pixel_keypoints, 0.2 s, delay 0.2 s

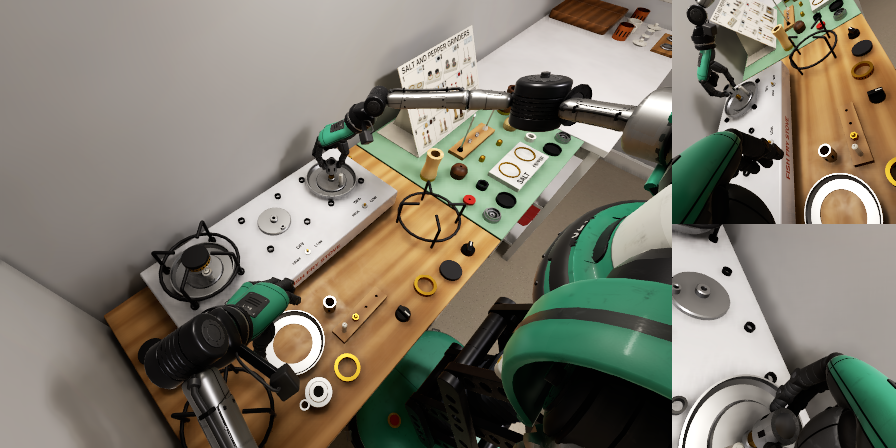R -12 -168 923, -1 59 81, -100 -8 4, 23, tips 15 28 124, 24 65 125, 7 66 125, -10 43 56, -22 42 51. L -98 172 548, -2 59 81, -42 73 -54, 96, tips 15 12 123, 21 -106 124, 4 -106 125, -13 -107 122, -28 -104 102. Base. Camera 790, 2 -59 -81

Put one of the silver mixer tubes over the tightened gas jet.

R495359502499411502490410501t503519494i498490497m500491497r500499500l501500501 L430610499 B500500500
